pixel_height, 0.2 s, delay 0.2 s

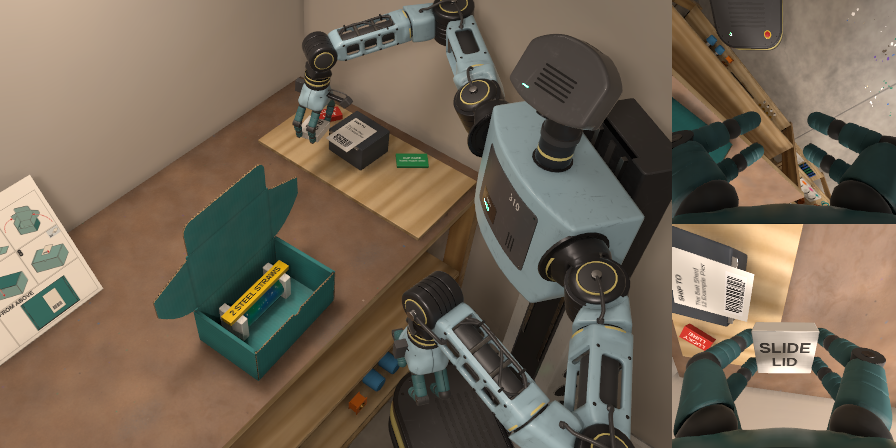R -34 1137 1344, -7 100 3, -45 0 -89, 57, tips 19 -35 131, 19 38 131, -19 37 131, -19 -36 131. L 155 1056 606, 0 100 0, 25 0 -97, 41, tips 19 29 113, 19 -29 113, -19 -28 113, -19 28 112. Base. Camera 1311, 1 74 67, 100 -2 0

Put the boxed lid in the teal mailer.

R327159176496503496485t500517497i500472494m500473494r500526494 L417378255500500500500t500500500i500500500m500500500r500500500 B500500500
